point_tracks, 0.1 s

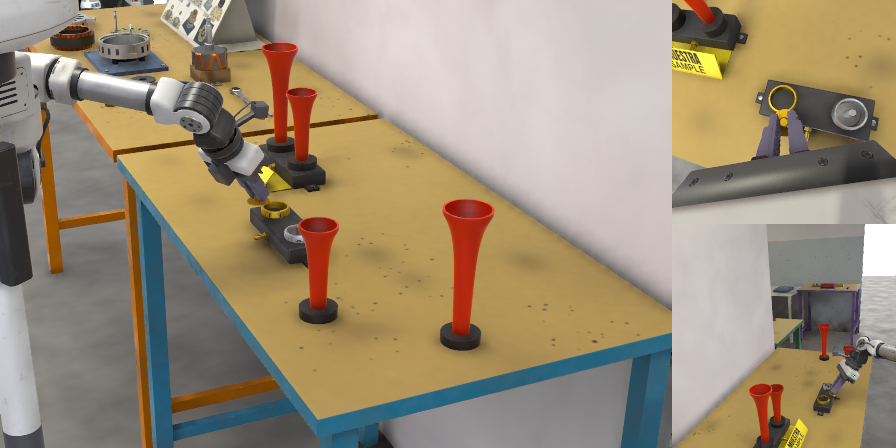R -135 -56 1930, 37 57 73, 76 27 -59, 12. Base. Camera 826, 1 -91 -41
0: (226.0, 147.3, 1.842)
1: (250.0, 188.2, 1.940)
2: (263.1, 192.9, 1.921)
base: (0.000, 0.000, 0.000)

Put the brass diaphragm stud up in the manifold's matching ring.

0: (237.4, 145.1, 1.862)
1: (261.1, 185.9, 1.959)
2: (273.1, 190.1, 1.942)
